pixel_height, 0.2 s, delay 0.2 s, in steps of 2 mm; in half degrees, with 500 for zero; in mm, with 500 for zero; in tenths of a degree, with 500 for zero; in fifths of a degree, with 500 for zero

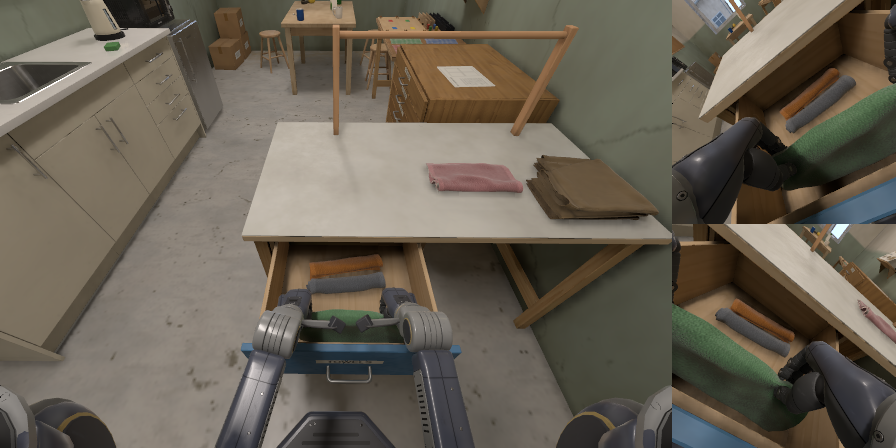R 129 671 281, -6 100 0, -1 0 100, 0, tips 15 38 124, 21 54 126, 3 52 128, -13 47 122, -27 49 109. L -76 670 277, 5 100 0, 1 0 -100, 1, tips 17 -35 125, 21 -52 126, 5 -50 126, -13 -47 121, -28 -50 110. Base. Head 0 48. Camera 1415, 0 74 67, 100 0 0

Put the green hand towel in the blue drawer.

R384317367500500500499t506541476i498475487m502482489r500500500l500501500 L306318368500500500499t504455474i497527486m500515491r500500500 B500500500 E500500
